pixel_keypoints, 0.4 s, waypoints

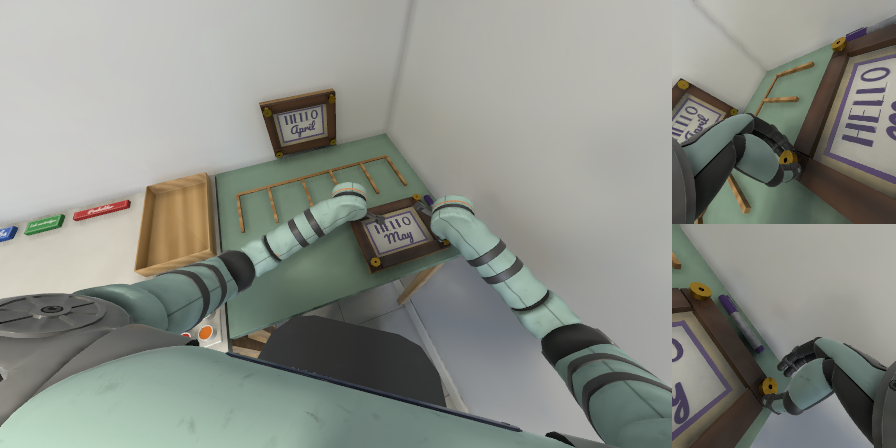R 314 31 627, 2 54 84, 87 -43 25, 36, tips 13 15 105, 18 63 105, 4 64 105. L 61 -32 692, 2 54 84, -18 83 -53, 17, tips 12 -25 104, 18 -53 104, 3 -56 105. Base. Head 12 53. Camera 615, -2 -54 -84

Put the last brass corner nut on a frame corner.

R631478500604521502617510498t500500500i500499500m500500500 L521445505518488510519480499t501491498i499504499m500505498 B500500500
